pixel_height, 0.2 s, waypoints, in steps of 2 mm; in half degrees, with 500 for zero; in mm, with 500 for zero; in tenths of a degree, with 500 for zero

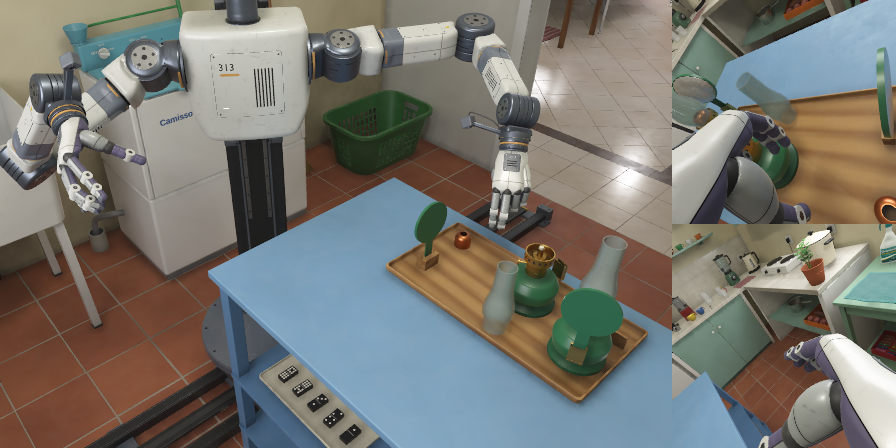R -357 529 847, 85 47 -25, -30 4 -95, 96, tips 15 -12 123, 21 106 124, 4 106 125, -13 107 122, -28 104 102. L 353 758 1072, 1 100 0, 21 -1 98, 65, tips 15 -7 124, 24 -86 125, 6 -87 125, -10 -40 66, -21 -39 59. Base. Camera 1729, 0 59 81, 100 0 0

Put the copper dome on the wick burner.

R119177600 L482210475499480501501t500500500i500500500m500500500l500501501 B500500500
